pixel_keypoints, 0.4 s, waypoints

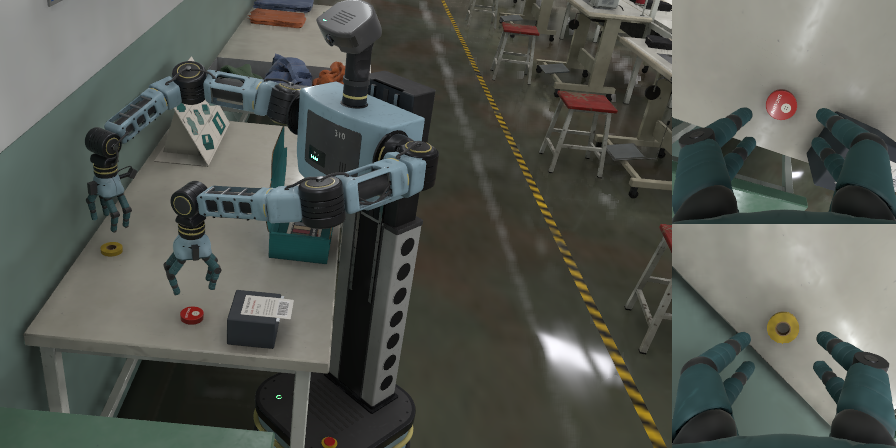R -605 -13 1835, -9 87 48, 78 36 -52, 68, tips 19 -42 131, 19 42 131, -19 42 131, -19 -42 131. L -336 138 1611, -8 87 48, 93 -11 35, 66, tips 19 41 131, 19 -41 131, -19 -41 131, -19 40 131. Base. Camera 1807, 8 -87 -48

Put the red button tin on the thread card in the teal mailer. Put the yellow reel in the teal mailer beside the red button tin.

R271471520265520520286539518t500500500i500500500m500500500r500501500 L355565521375622521337631520t500500500i500499500m500500500r500500500 B500500500
